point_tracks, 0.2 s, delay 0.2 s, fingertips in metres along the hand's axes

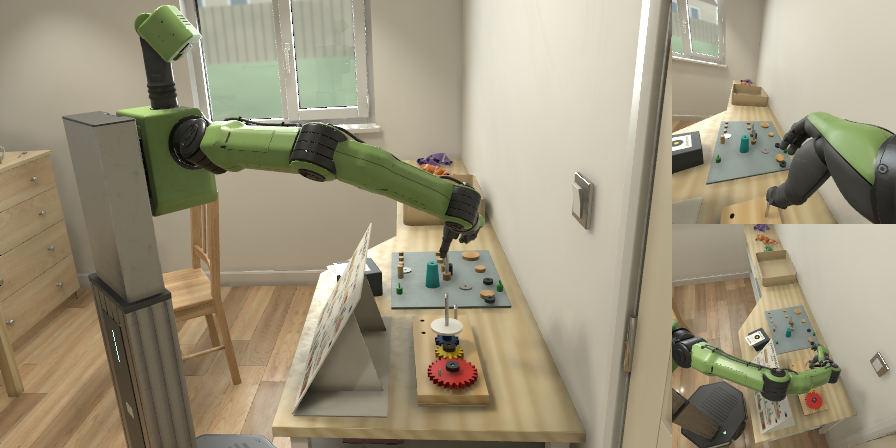R 261 46 1287, -13 71 69, 61 -50 62, 57, tips 15 12 124, 23 83 125, 6 83 125, -10 40 66. Base. Camera 737, -6 -94 -32
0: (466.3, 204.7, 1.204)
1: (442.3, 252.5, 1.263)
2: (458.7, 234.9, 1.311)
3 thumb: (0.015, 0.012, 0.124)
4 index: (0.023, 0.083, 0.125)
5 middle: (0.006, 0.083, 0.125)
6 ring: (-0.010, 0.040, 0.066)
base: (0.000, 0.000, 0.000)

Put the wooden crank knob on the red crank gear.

0: (449.2, 217.6, 1.268)
1: (439.5, 255.4, 1.354)
2: (454.5, 238.1, 1.376)
3 thumb: (0.015, 0.020, 0.124)
4 index: (0.023, 0.073, 0.125)
5 middle: (0.006, 0.074, 0.125)
6 ring: (-0.010, 0.040, 0.065)
